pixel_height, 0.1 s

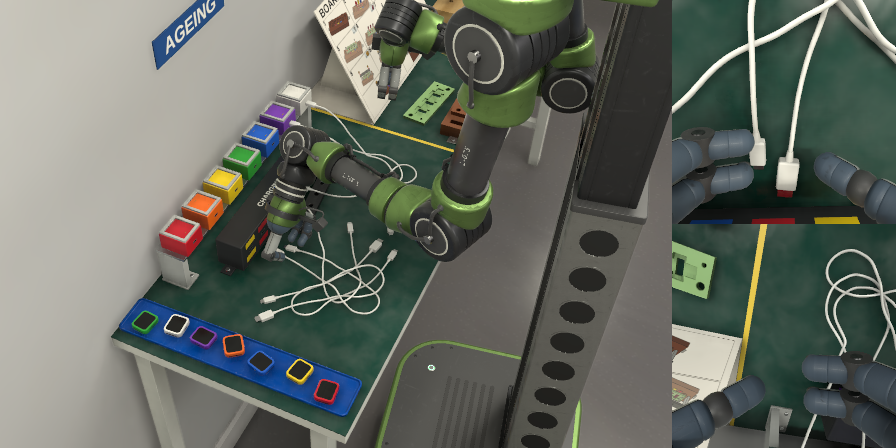R 108 1134 1490, -8 100 1, -12 0 -99, 22, tips 0 -20 130, 12 19 131, -12 19 130. L -96 1272 1147, 0 100 1, -55 1 -84, 36, tips 0 27 130, 12 -26 131, -12 -26 131. Base. Camera 1292, 0 72 69, 100 0 0

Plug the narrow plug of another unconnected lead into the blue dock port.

R387089158500500500499t500499499i500500501m500500500 L292243027494499503489t500495500i500506500m500505500 B500500500
